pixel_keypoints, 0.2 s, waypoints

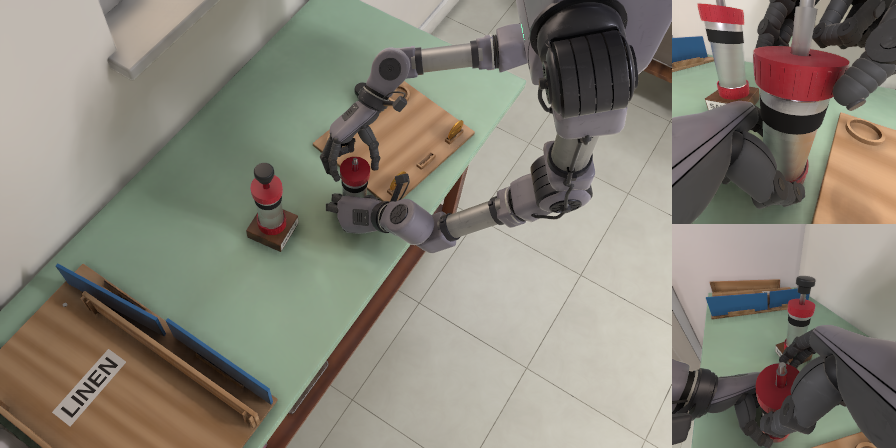R 39 -115 1544, 14 85 50, -96 23 -13, 69, tips 15 5 125, 24 89 126, 5 89 125, -11 40 66, -27 38 60. L 41 -52 1651, 0 -17 99, 100 0 0, 54, tips 15 -12 125, 23 -80 126, 5 -82 125, -12 -43 56, -28 -40 51. Base. Camera 1419, -1 -50 -86

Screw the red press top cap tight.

R508339500536409501499425499t500501500i500500500m500500500r500500500l500500500 L515476500530465499504463501t503472495i499515498m500514498r500500500l500500500 B500500500
